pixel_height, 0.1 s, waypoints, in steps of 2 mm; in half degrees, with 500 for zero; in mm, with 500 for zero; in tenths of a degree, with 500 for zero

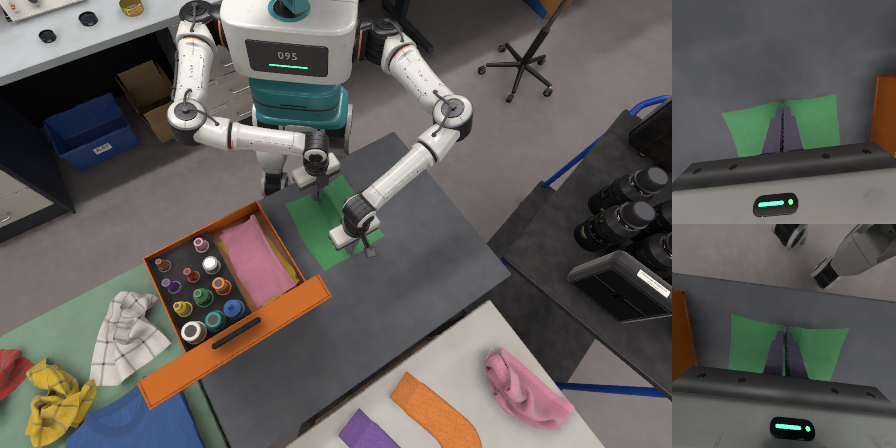R -17 980 507, 0 100 0, 86 0 51, 5. L 86 979 334, 0 100 0, -86 0 -51, 2. Base. Camera 1849, 4 92 39, 100 -5 0

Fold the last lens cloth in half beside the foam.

R315194437500500500497 L349246437500500500498 B500500500
